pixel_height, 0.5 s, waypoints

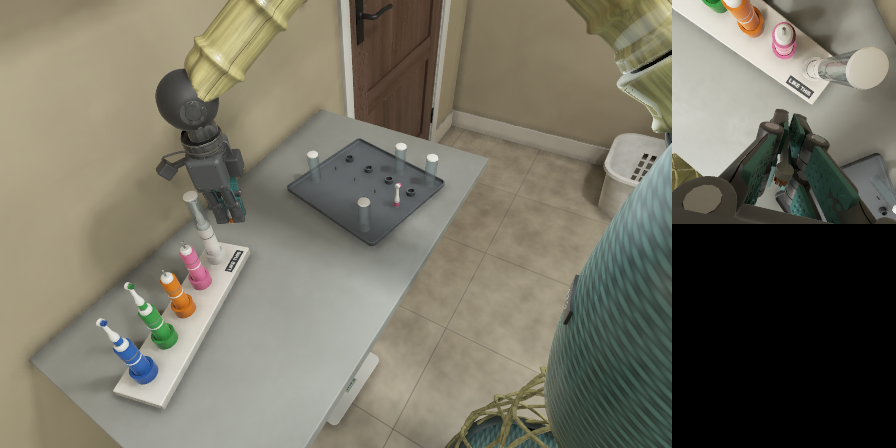R -236 534 554, 1 100 0, -2 0 100, 5. Base. Camera 724, -5 72 69, 100 7 0

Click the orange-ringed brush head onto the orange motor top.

R148248207500535501495 B500500500
